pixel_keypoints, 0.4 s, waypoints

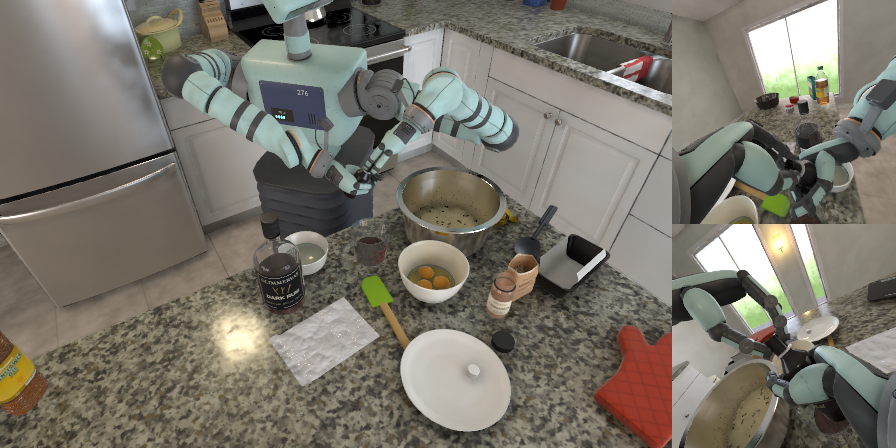R 91 -93 969, 89 3 45, 25 79 -56, 0, tips 31 44 97, 17 31 90, 4 24 62. L 75 -123 911, -48 55 68, 41 -54 73, 7, tips 12 -28 104, 18 -50 105, 3 -45 106. Camera 1687, -5 -75 -66

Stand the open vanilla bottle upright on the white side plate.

R492430500537429502542443498t489470507i501518511m500505516 L568351500536408497533414503t503491498i499508497m501501499
